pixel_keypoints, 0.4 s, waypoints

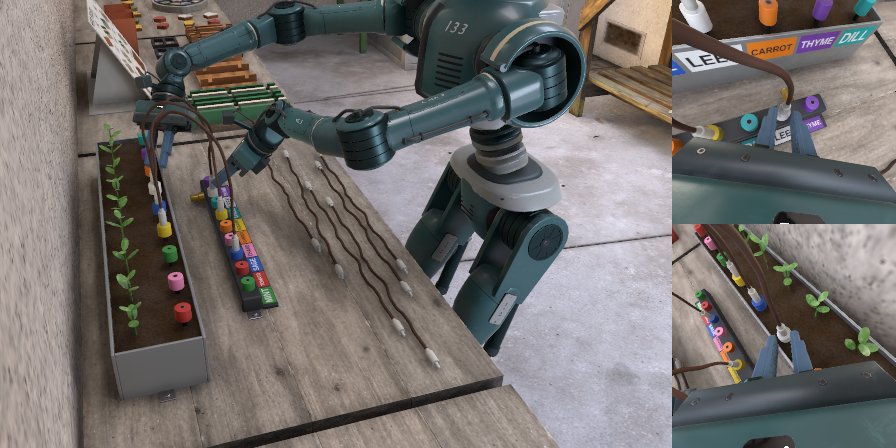R -360 -126 1386, -11 96 -25, -99 -8 14, 19. L -249 -98 1489, -70 54 47, 19 -50 85, 19. Base. Camera 744, 0 -86 -51

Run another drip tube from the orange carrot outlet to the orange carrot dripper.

R330213488334302507316299505 L434351480412412483403420482 B500500500
